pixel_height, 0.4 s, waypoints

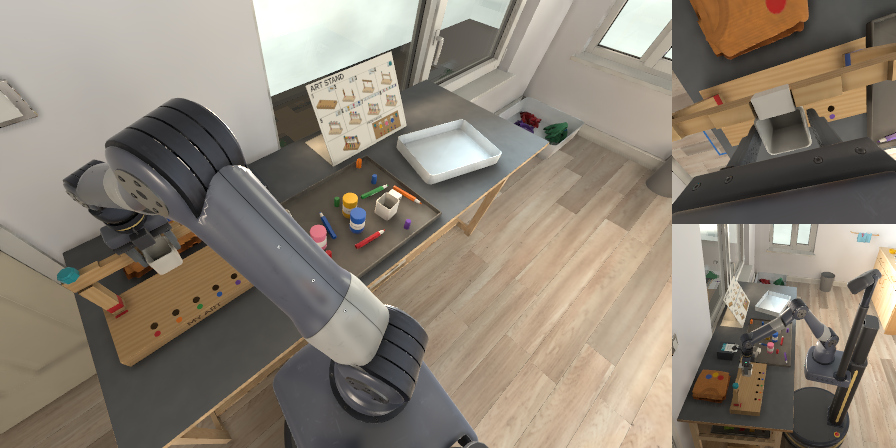R -413 588 355, 0 100 0, 78 0 63, 65. Base. Camera 784, 0 80 60, 100 0 0

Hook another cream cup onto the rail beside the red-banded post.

R156249208500500500507 B500500500
